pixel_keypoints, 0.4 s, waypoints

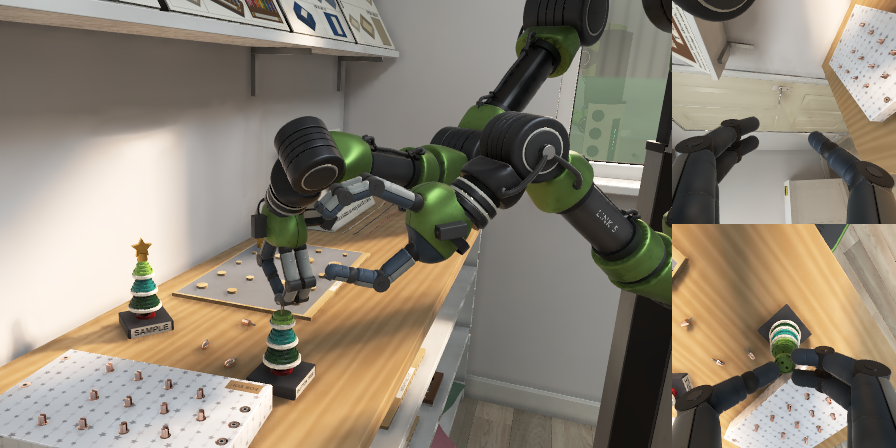R -79 111 828, -3 96 27, 55 24 -80, 10, tips 0 -12 128, 12 15 132, -12 14 131. L 0 17 595, -96 16 -22, 9 95 30, 53, tips 0 35 145, 12 -35 146, -12 -35 146. Base. Camera 1265, 4 -96 -26

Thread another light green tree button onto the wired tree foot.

R446505505442617500448624510t500504497i500495498m500498498 L602495500502572501495470499t500500500i500500500m500500500 B500500500
